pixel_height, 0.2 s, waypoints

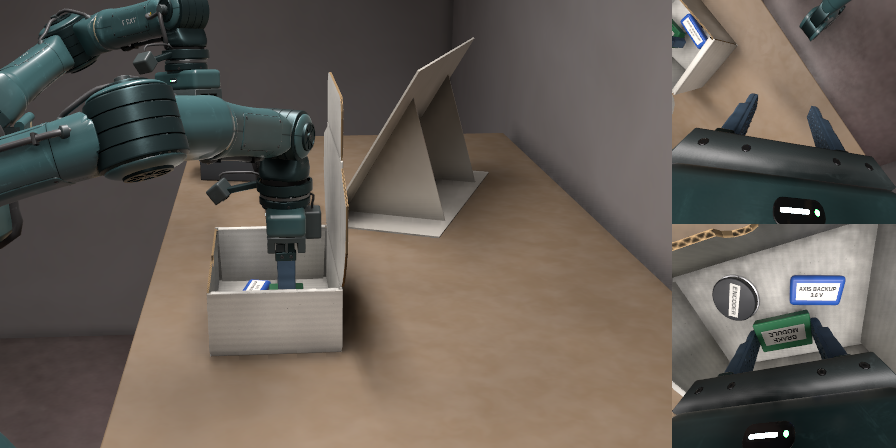R -64 471 1156, 0 100 -1, -8 1 100, 69. L -218 349 1415, 3 98 -18, -67 15 73, 70. Base. Camera 500, 0 31 95, 100 0 0

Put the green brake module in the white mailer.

R285300017500500500490 L190151151 B500500500
